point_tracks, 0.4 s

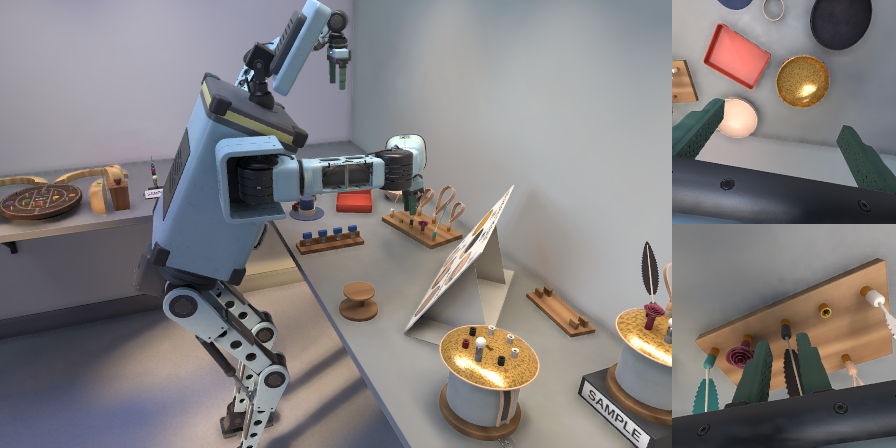R 241 -48 1666, 13 87 48, -39 -40 83, 25. L 5 -511 1853, -1 90 44, -29 -42 86, 110. Base. Camera 774, 1 -90 -44
0: (406.7, 174.7, 1.609)
1: (412.5, 211.0, 1.648)
2: (405.5, 205.9, 1.685)
10: (336.6, 47.2, 1.800)
11: (331.3, 78.8, 1.909)
12: (341.7, 85.3, 1.797)
base: (0.000, 0.000, 0.000)

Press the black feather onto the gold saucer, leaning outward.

0: (406.6, 175.8, 1.611)
1: (412.4, 212.0, 1.650)
2: (405.4, 206.8, 1.688)
10: (336.5, 47.1, 1.800)
11: (331.3, 78.7, 1.908)
12: (341.7, 85.2, 1.796)
